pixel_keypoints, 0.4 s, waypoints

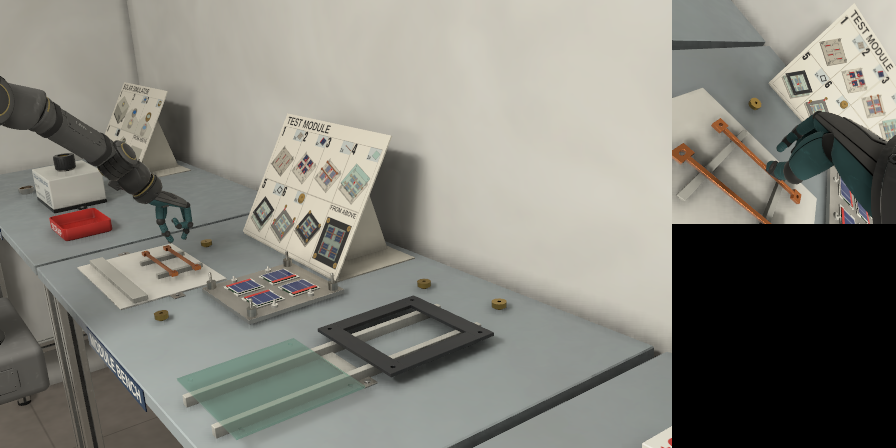R -337 26 1656, 8 95 30, 84 -23 50, 9, tips 13 24 104, 13 53 105, 5 36 62. Base. Camera 565, -8 -95 -30

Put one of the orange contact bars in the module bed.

R337465507338547506352541508t500500500i500503500m500501500 B500500500
